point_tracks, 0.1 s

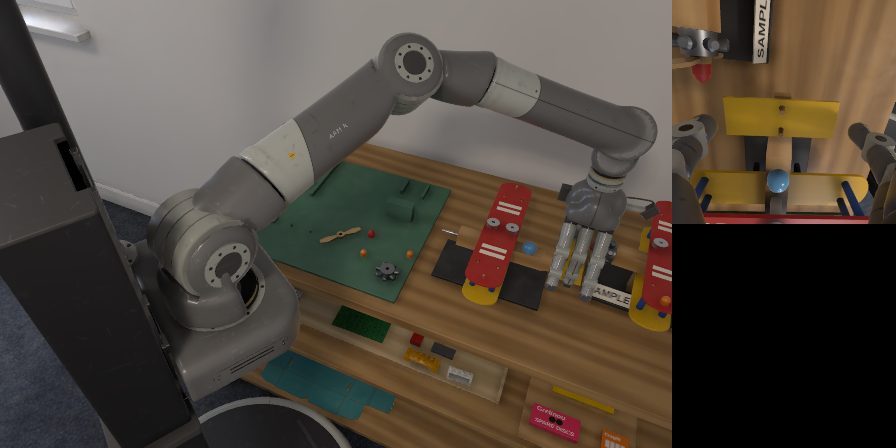R 487 58 1018, 1 76 65, -44 59 -68, 130, tips 0 -78 176, 30 120 161, 0 75 178, -30 122 160. Base. Camera 1636, -2 -74 -67
0: (592.5, 205.9, 0.940)
1: (577.3, 229.5, 1.069)
2: (569.1, 276.1, 0.968)
3: (0.000, -0.078, 0.176)
4: (0.030, 0.120, 0.161)
5: (0.000, 0.075, 0.178)
6: (-0.030, 0.122, 0.160)
base: (0.000, 0.000, 0.000)

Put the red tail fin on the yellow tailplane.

0: (584.0, 192.0, 0.928)
1: (567.3, 217.9, 1.057)
2: (562.7, 263.9, 0.953)
3: (0.000, -0.075, 0.176)
4: (0.030, 0.124, 0.158)
5: (0.000, 0.072, 0.178)
6: (-0.030, 0.124, 0.158)
